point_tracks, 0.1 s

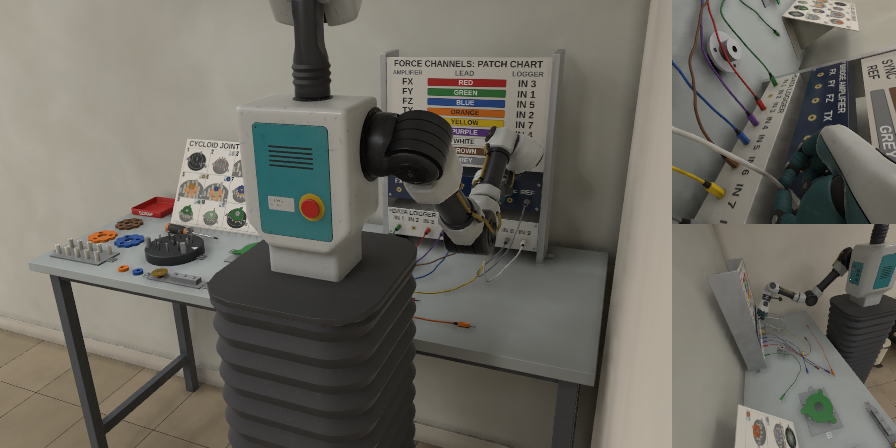R 416 -55 1640, 30 62 73, -86 -15 49, 0, tips 17 37 106, 19 53 109, 7 45 63, -10 43 56, -22 42 51. Base. Camera 736, -5 -93 -36
0: (483.6, 172.5, 1.552)
1: (492.8, 203.0, 1.635)
2: (485.5, 202.0, 1.645)
3: (0.017, 0.037, 0.106)
4: (0.019, 0.053, 0.109)
5: (0.007, 0.045, 0.063)
6: (-0.010, 0.043, 0.056)
7: (-0.022, 0.042, 0.051)
base: (0.000, 0.000, 0.000)

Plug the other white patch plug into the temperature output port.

0: (483.7, 171.8, 1.554)
1: (494.1, 202.5, 1.635)
2: (484.5, 201.2, 1.647)
3: (0.018, 0.030, 0.108)
4: (0.018, 0.064, 0.108)
5: (0.007, 0.044, 0.072)
6: (-0.010, 0.041, 0.064)
7: (-0.021, 0.040, 0.058)
